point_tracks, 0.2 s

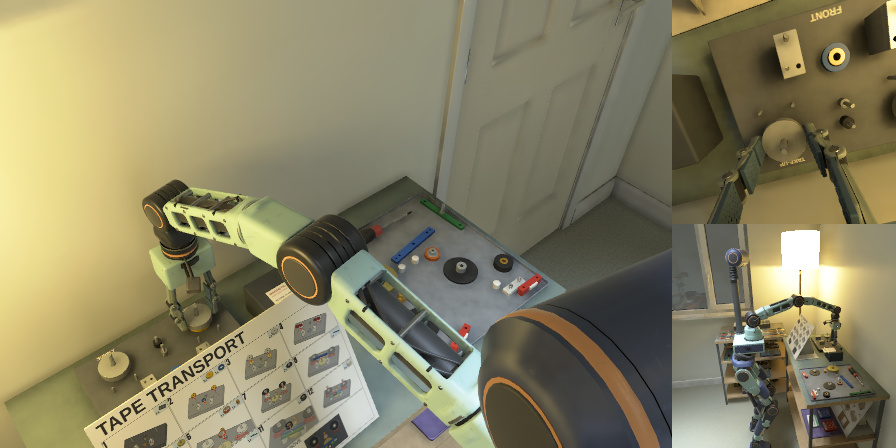R -272 170 1237, 0 71 70, -78 44 -45, 55. Base. Camera 1056, 0 -72 -70
0: (185.1, 269.4, 1.154)
1: (211.9, 300.9, 1.254)
2: (178.2, 320.1, 1.221)
base: (0.000, 0.000, 0.000)

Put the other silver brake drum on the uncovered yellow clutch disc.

0: (185.6, 271.3, 1.157)
1: (215.5, 300.6, 1.261)
2: (175.2, 323.7, 1.221)
